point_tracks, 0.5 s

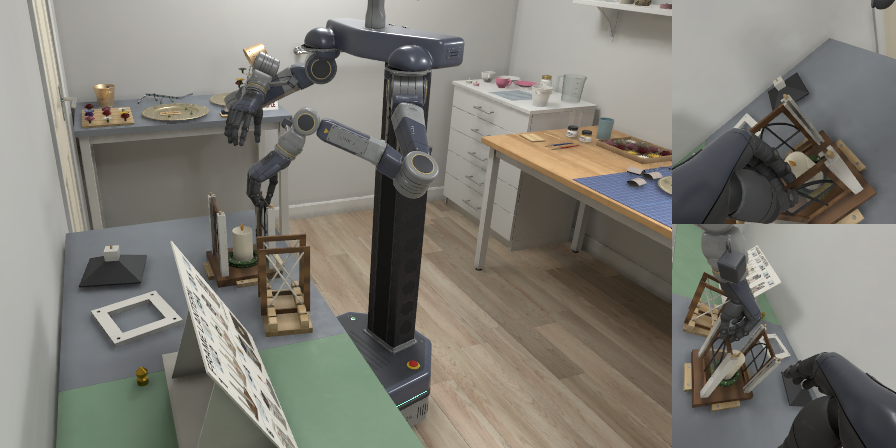R -246 -238 1709, -9 97 24, -32 20 -93, 96, tips 15 -10 124, 21 104 125, 4 104 125, -12 104 122, -27 101 104. L -186 -63 1569, 0 88 47, 96 -13 26, 1, tips 15 -39 125, 21 -55 125, 4 -54 124, -12 -61 122, -28 -63 110. Base. Camera 1647, 2 -91 -42
0: (250.4, 95.7, 1.680)
1: (256.9, 137.6, 1.762)
2: (238.3, 140.3, 1.655)
3: (0.015, -0.010, 0.124)
4: (0.021, 0.104, 0.125)
5: (0.004, 0.104, 0.125)
6: (-0.012, 0.104, 0.122)
7: (-0.027, 0.101, 0.104)
10: (260.8, 155.6, 1.512)
11: (267.3, 198.2, 1.572)
12: (259.3, 199.2, 1.566)
13: (0.015, -0.039, 0.125)
14: (0.021, -0.055, 0.125)
15: (0.004, -0.054, 0.124)
16: (-0.012, -0.061, 0.122)
17: (-0.028, -0.063, 0.110)
base: (0.000, 0.000, 0.000)

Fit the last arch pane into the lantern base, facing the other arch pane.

0: (250.4, 95.7, 1.680)
1: (256.9, 137.5, 1.762)
2: (238.4, 140.3, 1.655)
3: (0.015, -0.009, 0.124)
4: (0.021, 0.103, 0.125)
6: (-0.012, 0.105, 0.122)
7: (-0.028, 0.103, 0.103)
10: (260.9, 155.5, 1.512)
11: (270.8, 197.8, 1.574)
12: (255.9, 199.6, 1.564)
13: (0.015, -0.029, 0.125)
14: (0.021, -0.064, 0.125)
15: (0.004, -0.064, 0.125)
16: (-0.012, -0.067, 0.122)
17: (-0.028, -0.068, 0.109)
